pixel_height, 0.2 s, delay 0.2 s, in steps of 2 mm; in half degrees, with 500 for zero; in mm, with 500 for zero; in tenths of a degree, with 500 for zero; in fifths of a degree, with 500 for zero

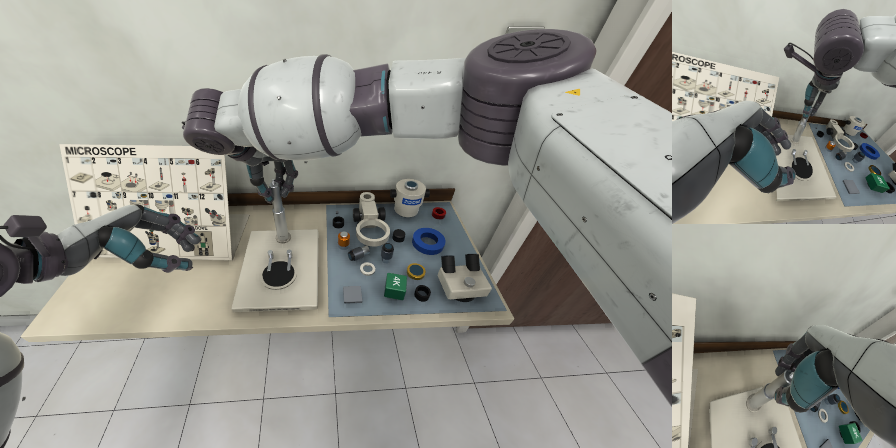R -151 426 579, 0 100 1, 63 -1 78, 17, tips 20 38 154, 34 77 155, 8 74 154. L -275 391 349, 70 70 14, 20 0 -98, 32, tips 21 -32 153, 33 -84 155, 9 -84 154. Base. Head -3 43. Camera 1351, 0 68 73, 100 0 0

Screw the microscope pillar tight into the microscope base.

R275190462499426499506t500496500i500503500m500505500 L183250480500500500501t500500500i500500500m500500499 B500500500
